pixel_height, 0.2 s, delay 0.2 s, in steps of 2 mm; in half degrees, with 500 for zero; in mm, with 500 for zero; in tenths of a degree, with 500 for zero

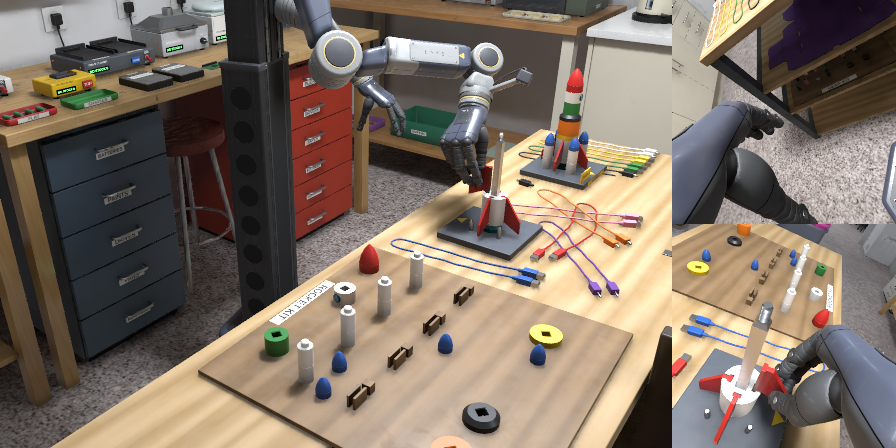R 266 516 1206, 20 95 -24, -65 -5 -76, 1, tips 15 37 124, 23 53 125, 6 53 125, -10 43 56, -22 41 51. L 117 632 1835, 0 100 0, -92 0 39, 96, tips 15 12 123, 21 -106 124, 4 -106 125, -13 -107 122, -28 -104 102. Base. Camera 1428, -1 45 89, 100 1 0

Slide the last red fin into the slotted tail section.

R475179455500500500499t502510497i499495498m500495498r500499500l501499501 L379129398500500500500 B500500500
